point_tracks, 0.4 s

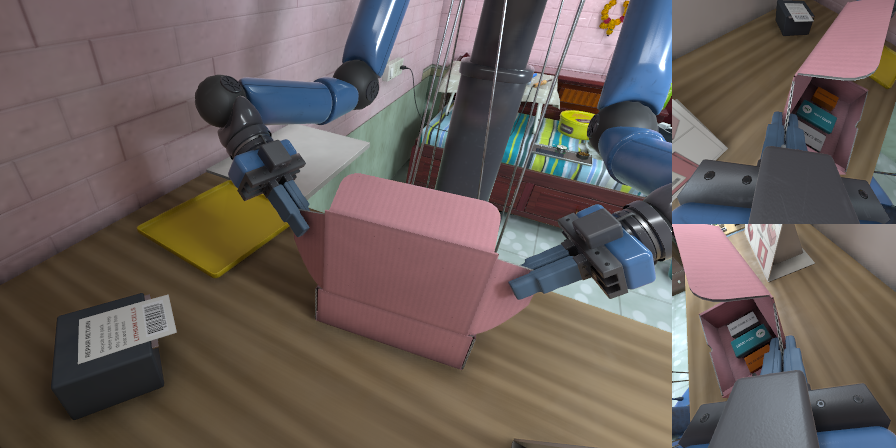R -46 -1 545, 56 82 -12, -70 40 -59, 6. L 224 71 467, -85 44 29, -3 -59 80, 6. Base. Camera 1300, 5 -81 -58
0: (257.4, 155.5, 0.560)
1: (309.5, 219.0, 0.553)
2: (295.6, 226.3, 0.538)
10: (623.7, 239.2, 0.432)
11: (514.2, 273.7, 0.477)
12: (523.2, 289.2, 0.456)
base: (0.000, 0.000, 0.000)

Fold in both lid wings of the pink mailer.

0: (283.9, 149.1, 0.581)
1: (316.8, 218.5, 0.555)
2: (304.2, 221.8, 0.547)
10: (595.3, 217.4, 0.465)
11: (506.6, 269.1, 0.484)
12: (517.6, 279.9, 0.469)
